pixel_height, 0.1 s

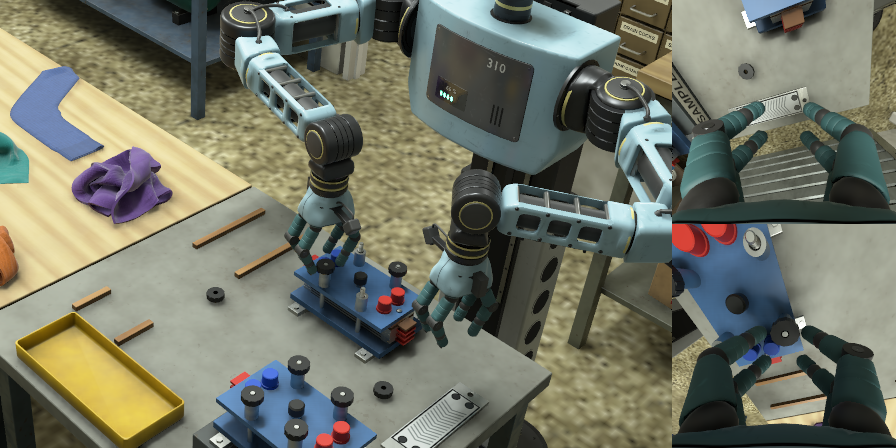R 67 1013 1326, 0 100 1, -87 0 -49, 35, tips 19 -26 131, 19 26 131, -19 22 130, -19 -23 130. L 256 980 1139, 0 100 0, 87 0 50, 39, tips 18 28 131, 19 -28 131, -19 -27 131, -19 27 131. Base. Camera 1125, 5 58 81, 100 -9 0

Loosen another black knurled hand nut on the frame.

R327255112500574500499t500500500i500499500m500502501r500498501 L450325144500500500499t500500500i500500500m500501500r500500500 B500500500
